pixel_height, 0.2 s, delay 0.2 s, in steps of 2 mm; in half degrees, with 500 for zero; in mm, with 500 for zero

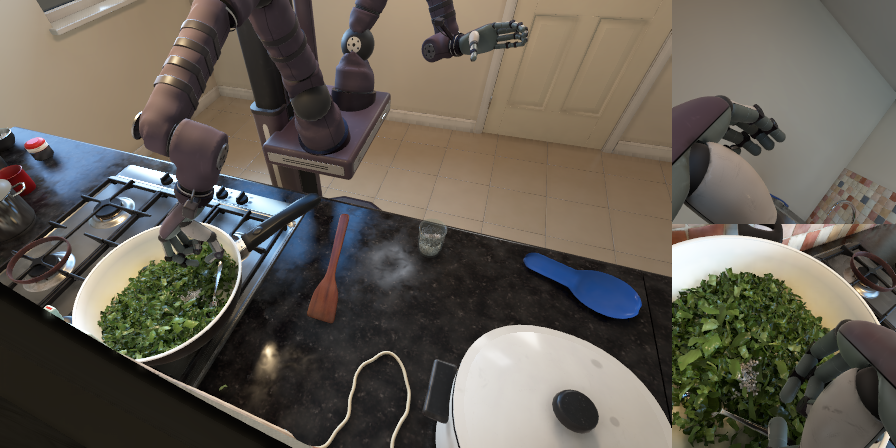R -305 557 415, 21 96 -20, -98 20 -5, 5, tips 16 27 121, 16 58 123, 7 35 79, -9 32 70, -22 32 63. L 407 407 997, 10 -9 -99, -90 41 -12, 114, tips 15 24 137, 21 -109 141, 4 -109 141, -13 -110 136, -28 -111 118. Camera 1587, -5 74 67, 100 7 0

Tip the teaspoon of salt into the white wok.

R208271504500498500501t500500500i500500500m500500500r500501499l500500501 L496044590500500500500
